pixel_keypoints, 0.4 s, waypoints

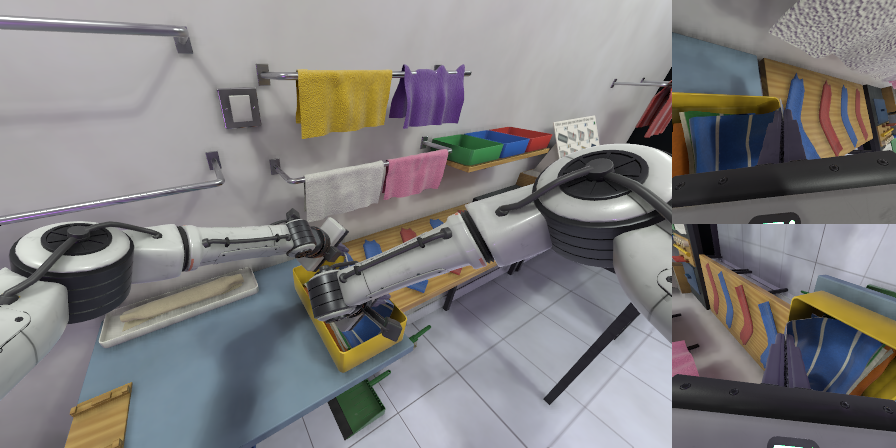R 109 168 583, 45 26 86, -62 78 9, 2. L 20 77 728, 37 19 91, 63 -77 -10, 2. Base. Head 0 32. Camera 575, 0 -85 -53

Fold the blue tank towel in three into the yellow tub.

R518620499540614500534622498 L481542499500545500498550499 B500500500
